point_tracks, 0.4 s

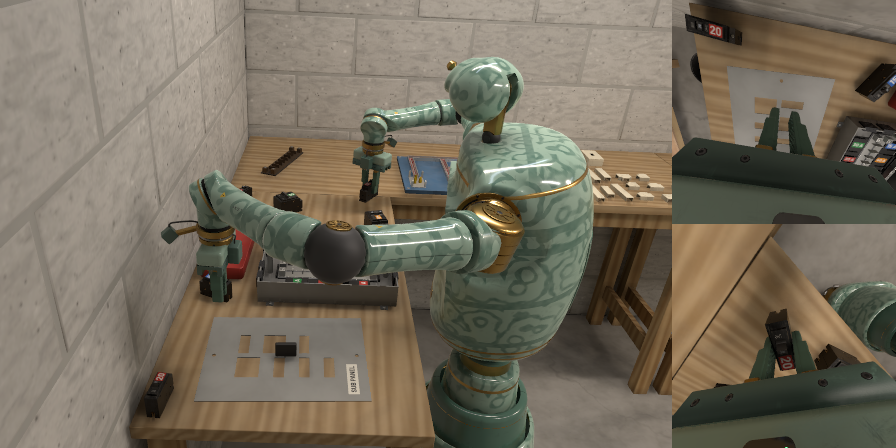R 105 -112 1765, -5 88 47, 83 30 -47, 23. L -228 134 1107, -5 88 46, 7 -46 88, 15. Base. Camera 1661, 4 -88 -47
0: (371.7, 150.7, 1.709)
1: (362.8, 185.2, 1.775)
2: (374.7, 188.8, 1.755)
10: (215.4, 237.8, 1.051)
11: (220.7, 286.3, 1.122)
12: (216.2, 296.5, 1.092)
base: (0.000, 0.000, 0.000)

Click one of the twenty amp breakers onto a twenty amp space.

0: (370.5, 132.4, 1.627)
1: (365.0, 169.9, 1.689)
2: (369.1, 172.3, 1.675)
10: (215.4, 238.0, 1.051)
11: (220.7, 286.5, 1.122)
12: (216.2, 296.6, 1.091)
